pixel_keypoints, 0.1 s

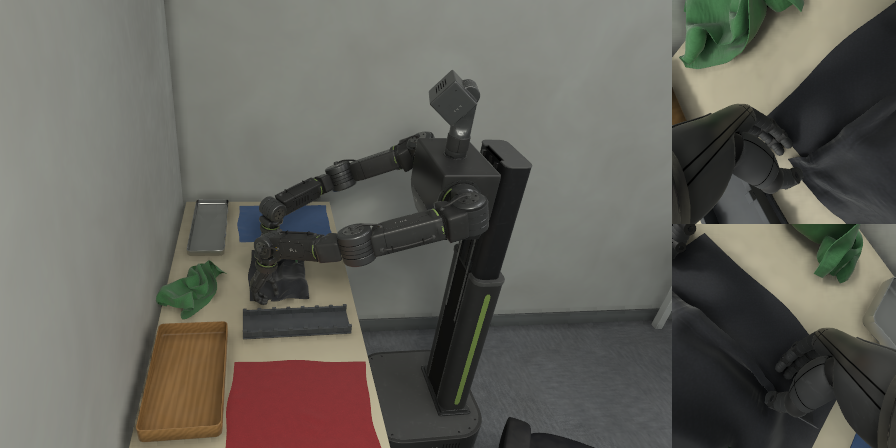R -217 129 1759, 43 73 53, -89 43 12, 25, tips 12 21 104, 18 58 106, 3 58 105, -11 58 103, -23 60 91. L -208 224 1605, 43 72 54, 89 -44 -12, 24, tips 13 -21 104, 18 -58 105, 3 -58 105, -11 -58 102, -23 -59 92. Base. Camera 1069, 7 -85 -52

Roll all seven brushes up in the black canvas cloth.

R416517498438551499430557498t500500500i500501500m500500500r500500500l500500500 L411565499436600499427607498t500500500i500500500m500500500r500500500l499500500 B500500500
